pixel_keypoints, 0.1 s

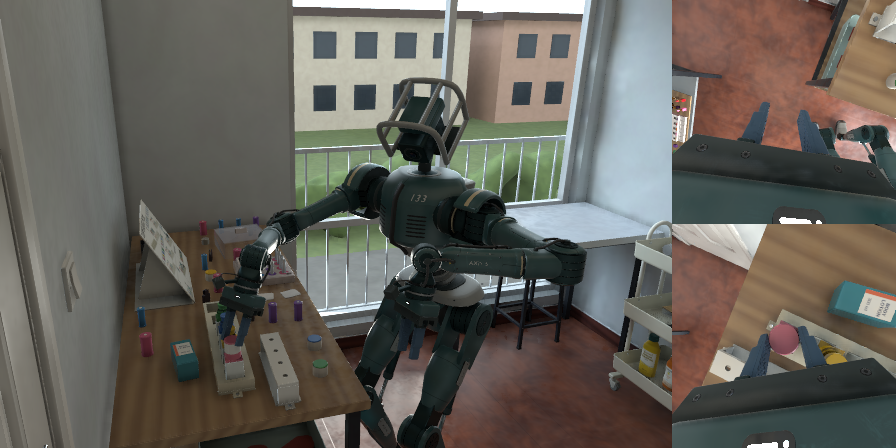R -260 287 1390, -26 97 -5, -81 -19 55, 39. L 161 279 1233, -17 98 11, -39 -17 91, 40. Base. Camera 853, 1 -95 -32

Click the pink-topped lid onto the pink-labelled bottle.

R409598499403671502390663496 L581608500 B500500500
